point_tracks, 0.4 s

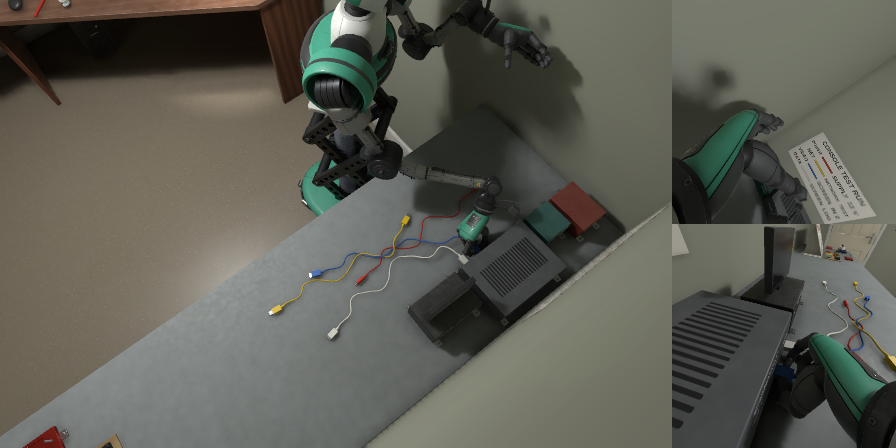R 447 88 1502, 30 72 63, -83 52 -20, 6, tips 17 33 107, 18 61 109, 6 46 62, -10 44 55, -23 42 50. L 510 -430 1261, 21 94 -27, -97 18 -13, 96, tips 15 12 123, 21 -106 124, 4 -106 125, -13 -107 122, -28 -104 102. Base. Camera 1465, -6 -38 -92
0: (471.7, 223.6, 1.427)
1: (479.2, 248.5, 1.505)
2: (473.0, 252.8, 1.500)
3: (0.017, 0.033, 0.107)
4: (0.018, 0.061, 0.109)
5: (0.006, 0.046, 0.062)
6: (-0.010, 0.044, 0.055)
7: (-0.023, 0.042, 0.050)
10: (512.8, 23.9, 1.294)
11: (506.7, 64.1, 1.253)
12: (546.9, 58.2, 1.269)
13: (0.015, 0.012, 0.123)
14: (0.021, -0.106, 0.124)
15: (0.004, -0.106, 0.125)
16: (-0.013, -0.107, 0.122)
17: (-0.028, -0.104, 0.102)
base: (0.000, 0.000, 0.000)

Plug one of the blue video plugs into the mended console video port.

0: (472.4, 223.9, 1.427)
1: (480.2, 248.4, 1.505)
2: (473.2, 253.3, 1.500)
3: (0.016, 0.030, 0.107)
4: (0.018, 0.064, 0.109)
5: (0.006, 0.045, 0.062)
6: (-0.011, 0.044, 0.056)
7: (-0.022, 0.042, 0.051)
10: (512.8, 23.9, 1.294)
11: (506.7, 64.0, 1.253)
12: (546.9, 58.1, 1.269)
